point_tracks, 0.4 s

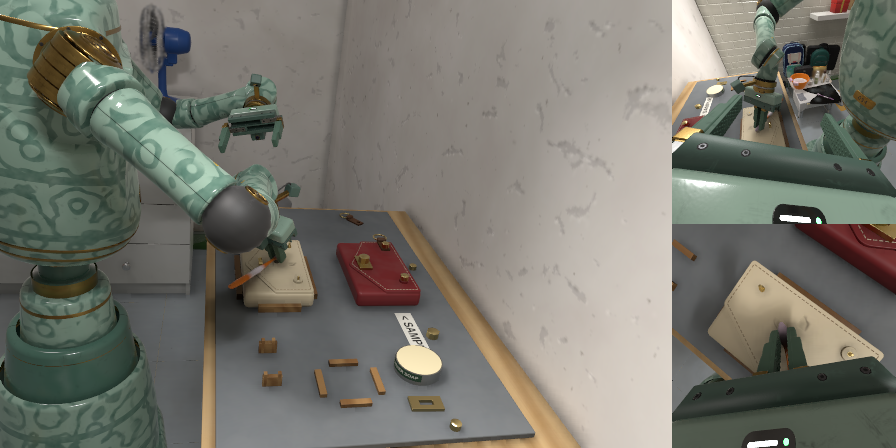R -127 66 1185, 13 64 76, 86 30 -41, 11. L -194 -178 1217, -4 68 -73, -99 9 13, 110. Base. Camera 1396, 12 -90 -41
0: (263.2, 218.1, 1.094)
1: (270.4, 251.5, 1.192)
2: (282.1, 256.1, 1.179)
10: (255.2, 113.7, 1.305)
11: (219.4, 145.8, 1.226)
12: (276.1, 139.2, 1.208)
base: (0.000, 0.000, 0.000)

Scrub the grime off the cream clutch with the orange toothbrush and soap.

0: (263.2, 219.6, 1.093)
1: (272.2, 254.0, 1.187)
2: (279.9, 257.1, 1.179)
10: (255.5, 113.8, 1.305)
11: (219.7, 146.0, 1.226)
12: (276.3, 139.3, 1.208)
